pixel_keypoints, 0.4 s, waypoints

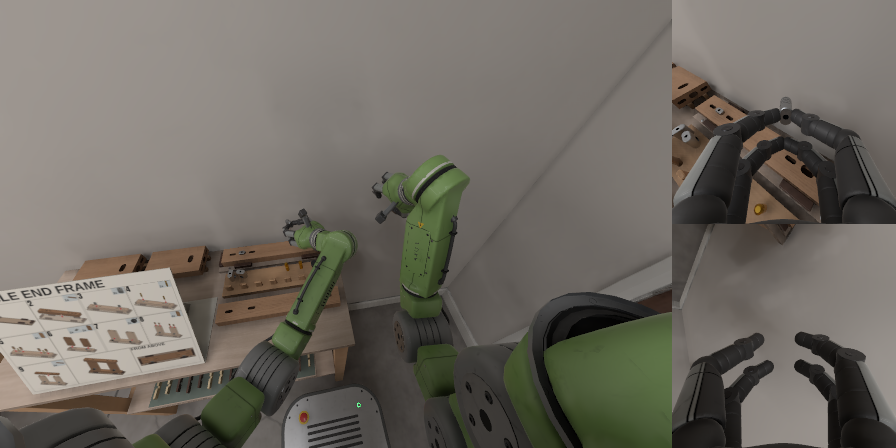R 146 -77 613, -6 -6 100, -72 -69 -9, 33, tips 18 -29 147, 18 20 147, -18 20 147, -18 -21 147. L -145 19 759, -61 -15 78, 73 -48 49, 7, tips 18 13 146, 18 -10 146, -18 -4 145, -18 5 145. Base. Camera 1586, 0 -66 -75

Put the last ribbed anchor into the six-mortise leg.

R568451500556463499547450502t500511498i500488497m500488497r500513497 L474501521467513531465519539t500473484i500539473m500536473r500465475 B500499500
